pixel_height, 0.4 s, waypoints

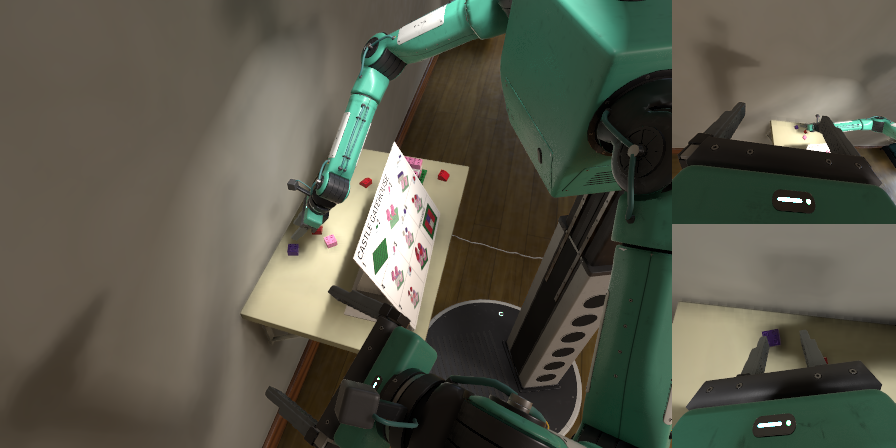R -200 992 862, -59 81 4, 6 -1 100, 47. L -62 430 212, -70 34 63, 55 -30 78, 110. Base. Camera 1065, -6 75 66, 100 8 0

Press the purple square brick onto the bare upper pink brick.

R293238062500500500500 L310344635500500500500 B500500500
